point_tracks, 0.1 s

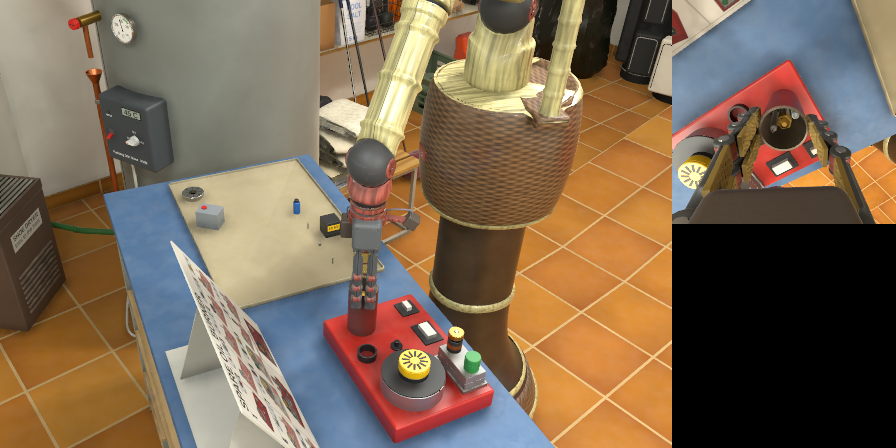R 53 123 1314, -2 82 57, 6 -57 82, 56. Base. Camera 997, 2 -82 -57
0: (365.5, 236.5, 1.245)
1: (362.1, 300.0, 1.283)
2: (363.1, 274.5, 1.345)
base: (0.000, 0.000, 0.000)

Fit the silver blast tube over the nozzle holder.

0: (365.8, 237.2, 1.247)
1: (362.3, 302.4, 1.280)
2: (363.4, 273.5, 1.351)
